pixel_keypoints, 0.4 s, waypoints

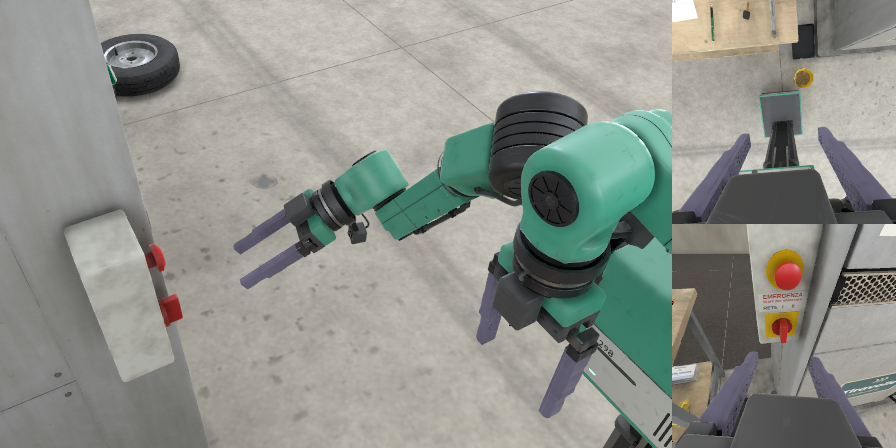R -131 56 958, -82 53 22, -24 -67 70, 60. L 171 133 614, 0 71 70, -49 -61 62, 80. Camera 1902, 1 -71 -70

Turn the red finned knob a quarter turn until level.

R459543597396615546380561540 L708584502
